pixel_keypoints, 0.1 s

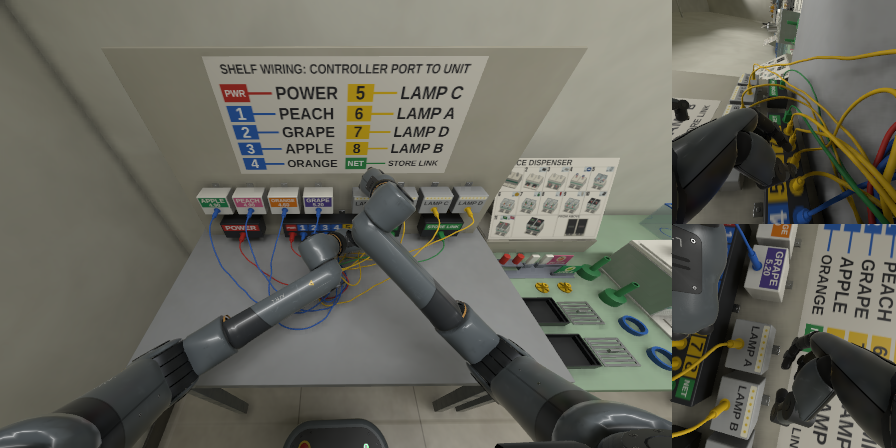R 136 -96 620, 59 -8 80, -68 -58 44, 16, tips 17 24 107, 26 69 109, 6 44 75, -13 40 67. L 65 51 721, 3 -3 100, -97 24 4, 7, tips 17 -30 124, 25 -63 125, 6 -44 75, -13 -41 67. Base. Camera 622, 0 -71 -70

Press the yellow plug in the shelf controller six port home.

R527444499554453497542441502t500500500i500500500m500500500r500500500 L525531518519525515524523515t500500500i500501500m500500499r500500500 B500500500
